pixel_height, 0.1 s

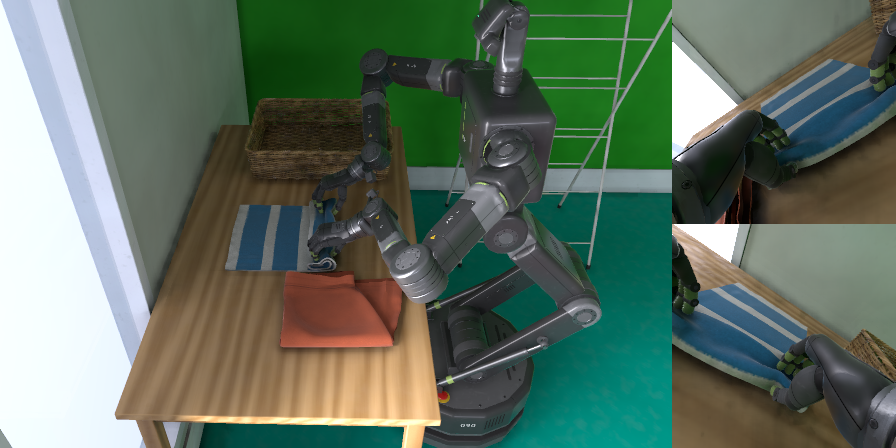R -28 1049 1393, -22 96 -15, -97 -23 -1, 26, tips 15 25 125, 21 65 126, 4 67 125, -13 66 122, -27 67 109. L -31 1048 1202, -21 96 16, 97 23 -5, 29, tips 16 -24 124, 21 -67 125, 4 -68 125, -12 -66 122, -28 -70 110. Base. Camera 1080, 0 62 78, 100 0 0

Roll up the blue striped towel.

R325208032500500499491t500505500i500495500m500495500r500495500l500496500 L323249033500500499490t499495500i500505500m500505500r500505500l500505500 B500500500
